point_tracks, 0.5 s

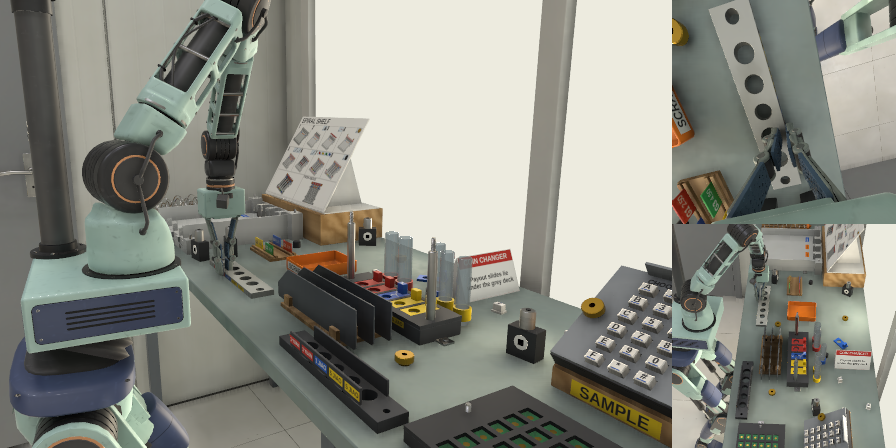R -263 97 1246, 0 98 21, -87 10 -49, 9. Base. Camera 383, 0 -98 -21
0: (220.9, 214.3, 1.221)
1: (229.1, 263.6, 1.253)
2: (217.0, 265.3, 1.239)
base: (0.000, 0.000, 0.000)

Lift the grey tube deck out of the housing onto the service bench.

0: (221.0, 214.7, 1.221)
1: (232.2, 263.5, 1.257)
2: (213.8, 266.2, 1.236)
